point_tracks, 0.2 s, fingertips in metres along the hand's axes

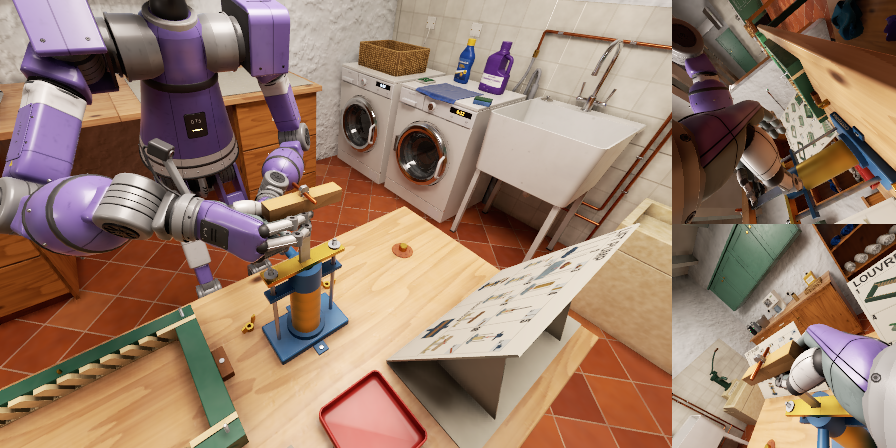R -51 -9 443, 77 -16 61, 59 53 -61, 0, tips 14 39 124, 23 53 125, 7 54 125, -10 41 58. L -137 53 642, 59 53 -61, 81 -34 49, 74, tips 15 -2 124, 21 -91 125, 4 -92 125, -13 -92 122. Base. Camera 572, 5 -78 -63
0: (218.1, 230.9, 0.369)
1: (296.9, 213.2, 0.449)
2: (304.0, 220.3, 0.437)
3 thumb: (0.014, 0.039, 0.124)
4 index: (0.023, 0.053, 0.125)
5 middle: (0.007, 0.054, 0.125)
6 ring: (-0.010, 0.041, 0.058)
10: (247.6, 218.5, 0.715)
11: (290.2, 239.7, 0.665)
12: (249.9, 256.5, 0.619)
13 thumb: (0.015, -0.002, 0.124)
14 index: (0.021, -0.091, 0.125)
15 middle: (0.004, -0.092, 0.125)
16 ring: (-0.013, -0.092, 0.122)
base: (0.000, 0.000, 0.000)

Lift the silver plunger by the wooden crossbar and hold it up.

0: (213.0, 215.2, 0.353)
1: (296.2, 199.8, 0.432)
2: (303.3, 207.4, 0.420)
3 thumb: (0.021, 0.079, 0.100)
4 index: (0.018, 0.032, 0.114)
5 middle: (0.005, 0.035, 0.113)
6 ring: (-0.010, 0.042, 0.057)
10: (247.6, 218.5, 0.715)
11: (290.1, 239.7, 0.665)
12: (249.9, 256.4, 0.619)
15 middle: (0.004, -0.091, 0.125)
